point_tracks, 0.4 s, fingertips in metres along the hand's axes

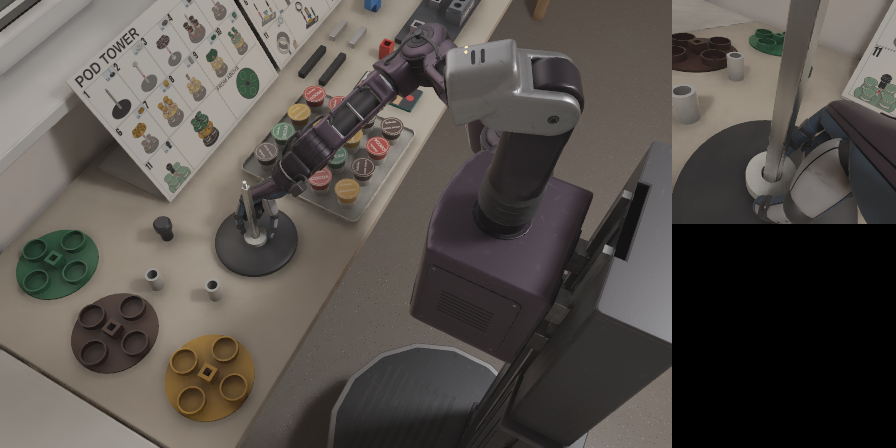R -154 14 1154, -10 89 44, -98 -17 11, 26, tips 12 12 104, 13 63 105, 5 38 53, -9 36 47, -18 35 43. Base. Camera 999, 0 -55 -83
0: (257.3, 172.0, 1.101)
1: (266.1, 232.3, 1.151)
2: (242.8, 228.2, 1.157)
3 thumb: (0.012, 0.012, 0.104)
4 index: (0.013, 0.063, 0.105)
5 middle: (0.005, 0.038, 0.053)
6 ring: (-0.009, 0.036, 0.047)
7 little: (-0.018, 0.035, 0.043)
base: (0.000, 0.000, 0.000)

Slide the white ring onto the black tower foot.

0: (257.3, 171.9, 1.101)
1: (268.6, 232.7, 1.151)
2: (240.3, 227.7, 1.157)
3 thumb: (0.012, 0.006, 0.104)
4 index: (0.013, 0.072, 0.105)
5 middle: (0.005, 0.038, 0.058)
6 ring: (-0.009, 0.033, 0.050)
7 little: (-0.017, 0.032, 0.046)
